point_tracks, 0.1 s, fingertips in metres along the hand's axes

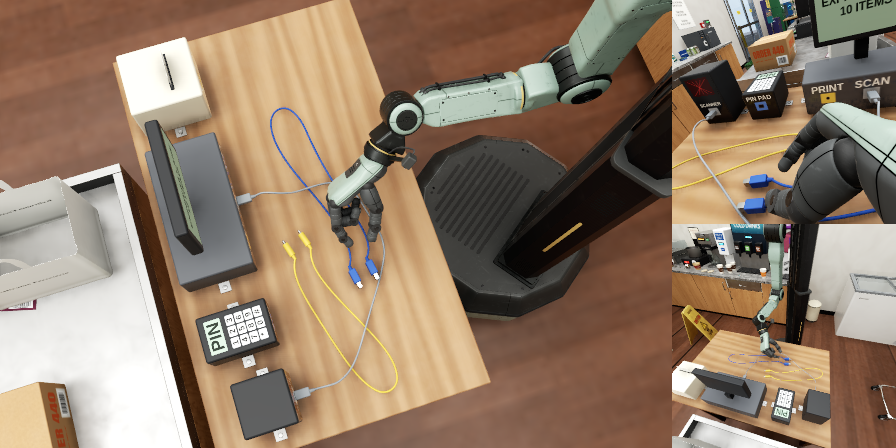R 47 25 1395, 19 87 46, -98 21 0, 13, tips 20 33 149, 21 79 150, 8 53 90, -13 49 80. Base. Camera 1423, 0 -25 -97
0: (347.7, 182.1, 1.340)
1: (366.5, 233.9, 1.395)
2: (350.2, 237.3, 1.395)
3 thumb: (0.020, 0.033, 0.149)
4 index: (0.021, 0.079, 0.150)
5 middle: (0.008, 0.053, 0.090)
6 ring: (-0.013, 0.049, 0.080)
base: (0.000, 0.000, 0.000)

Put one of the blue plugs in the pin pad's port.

0: (348.6, 184.1, 1.342)
1: (367.4, 235.7, 1.397)
2: (351.2, 239.2, 1.397)
4 index: (0.020, 0.080, 0.150)
